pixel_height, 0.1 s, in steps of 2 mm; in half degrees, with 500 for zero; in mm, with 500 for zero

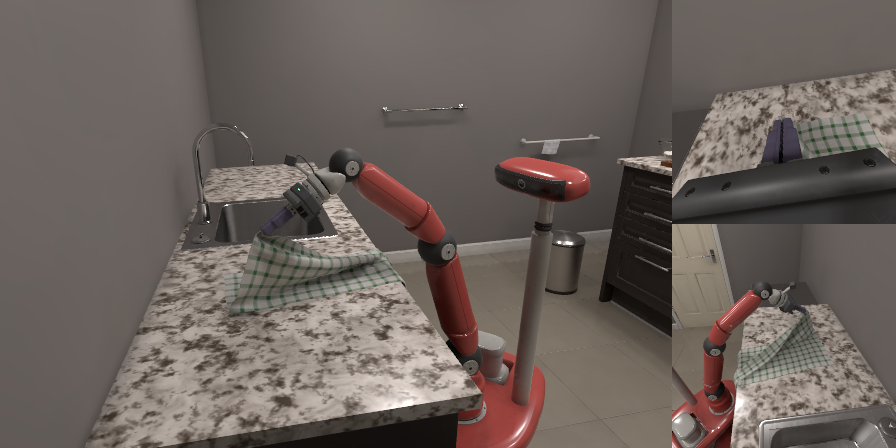R -159 312 883, -79 55 -28, -33 1 94, 2. Camera 1415, -1 33 94, 100 3 0

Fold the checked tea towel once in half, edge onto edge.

R258227546505504503499
